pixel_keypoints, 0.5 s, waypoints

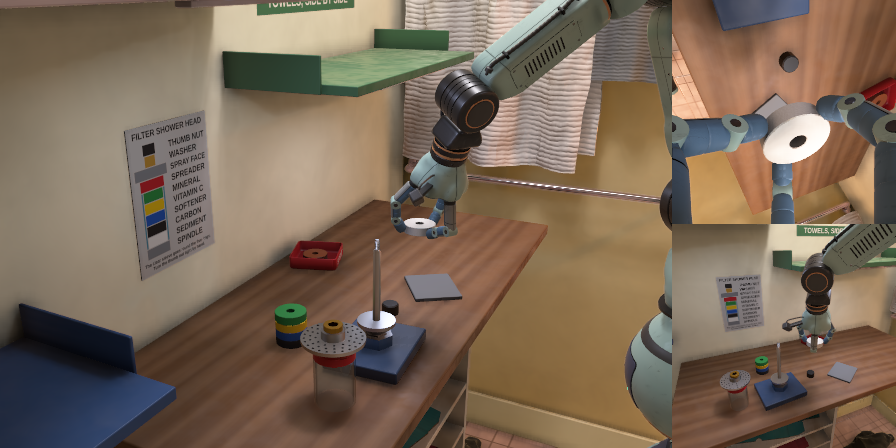R 151 7 1169, -18 76 62, -44 -63 64, 47, tips 0 -22 135, 33 17 147, -32 17 147. Base. Camera 599, -1 -94 -34

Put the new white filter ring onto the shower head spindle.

R568405408557515413535486403t500502499i489495497m512496497 B500500500
